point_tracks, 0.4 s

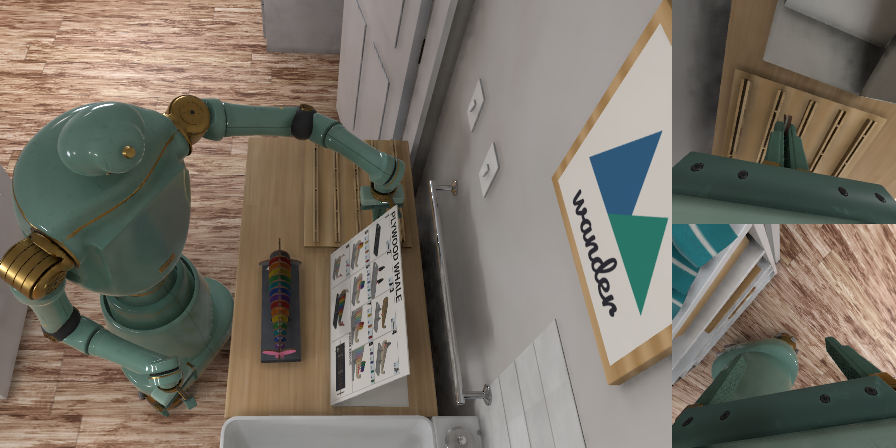R -433 470 1559, -5 53 84, -52 71 -48, 110. L 116 -20 1564, -4 53 84, -99 7 -9, 4. Base. Camera 2200, 5 -53 -85
0: (170.2, 380.0, 1.458)
1: (193.5, 373.3, 1.590)
2: (163.0, 413.4, 1.528)
10: (381.7, 190.7, 1.462)
11: (372.6, 216.1, 1.563)
12: (381.0, 215.5, 1.565)
base: (0.000, 0.000, 0.000)

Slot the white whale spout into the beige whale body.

0: (170.1, 380.0, 1.458)
1: (193.4, 373.2, 1.590)
2: (162.9, 413.4, 1.528)
10: (345.4, 186.5, 1.405)
11: (339.3, 214.7, 1.502)
12: (345.2, 211.2, 1.509)
base: (0.000, 0.000, -0.001)
